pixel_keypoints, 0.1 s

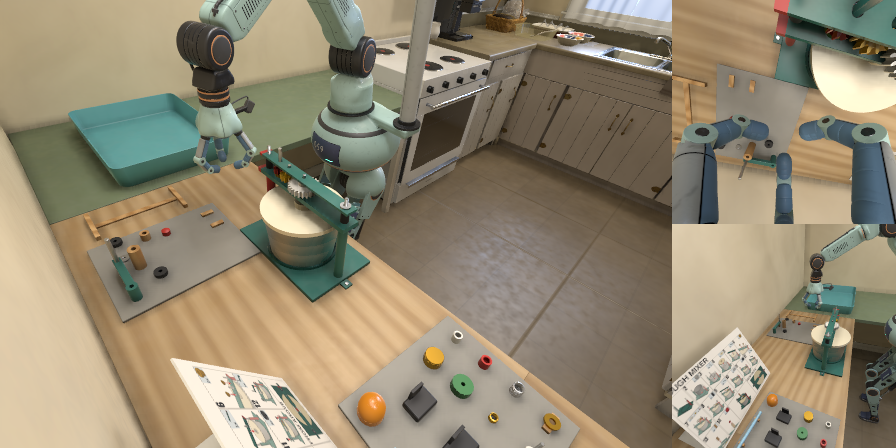R -251 -130 777, -7 75 65, 45 61 -66, 37, tips 0 -27 132, 23 13 132, -23 13 133. Base. Camera 661, 7 -76 -64

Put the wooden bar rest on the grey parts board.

R360341536367407528372422537t500500500i500500500m500500500
